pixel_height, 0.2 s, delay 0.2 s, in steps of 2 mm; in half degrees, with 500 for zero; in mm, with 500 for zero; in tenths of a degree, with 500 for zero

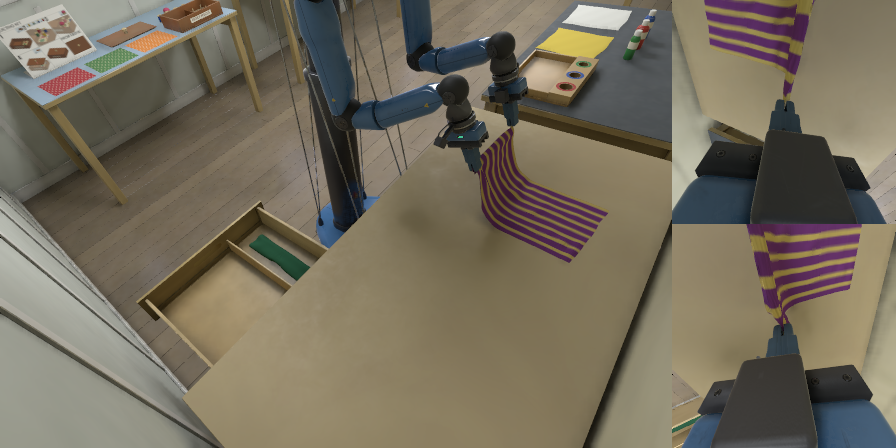R 295 717 822, 32 93 -20, 70 -37 -61, 2. L 451 717 1008, 26 93 -27, -68 37 63, 2. Base. Camera 1698, -9 74 67, 99 13 0

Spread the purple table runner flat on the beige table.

R446174454519499528502 L483133454524500524498 B500500500
